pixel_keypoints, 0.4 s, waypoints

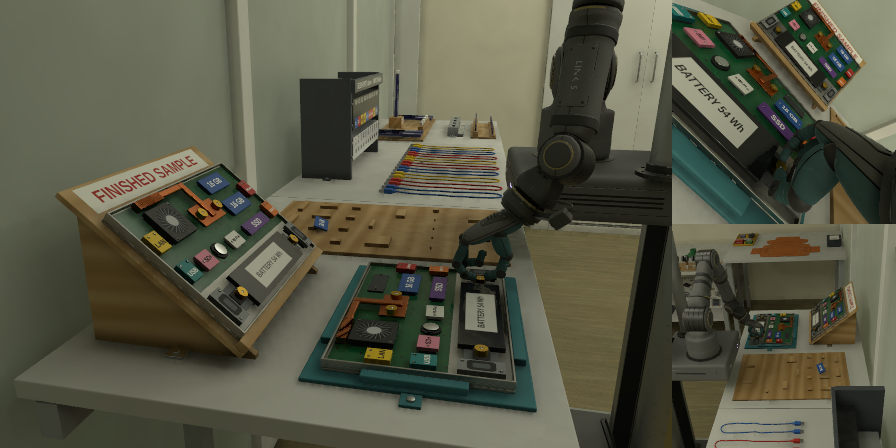R 218 87 857, 1 95 30, -97 -6 23, 4, tips 12 27 91, 17 49 92, 6 38 58. Base. Camera 1124, -1 -95 -30

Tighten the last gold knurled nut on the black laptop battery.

R647471500651585499632583500t504498499i498503499m500500499 B500500500
